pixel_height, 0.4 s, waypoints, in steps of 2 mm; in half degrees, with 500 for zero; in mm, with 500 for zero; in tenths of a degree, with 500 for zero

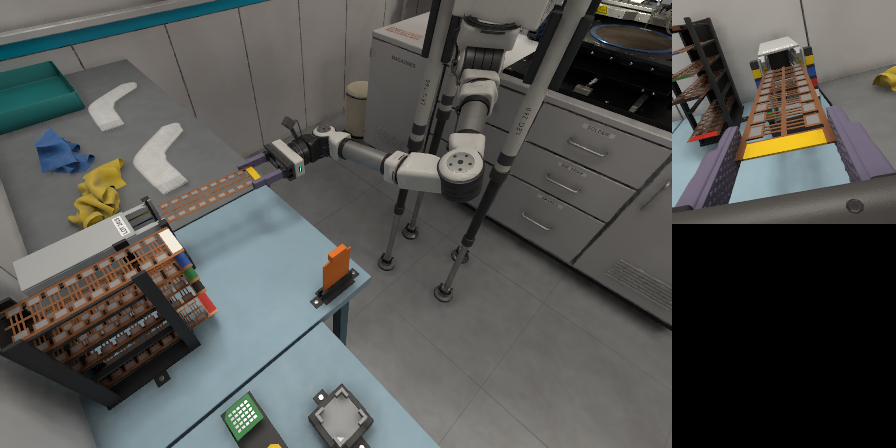R -201 507 609, -79 3 -61, -61 1 79, 65. Base. Camera 1519, 1 74 67, 100 -1 0

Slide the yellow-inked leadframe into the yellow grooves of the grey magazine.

R191198506498491501490
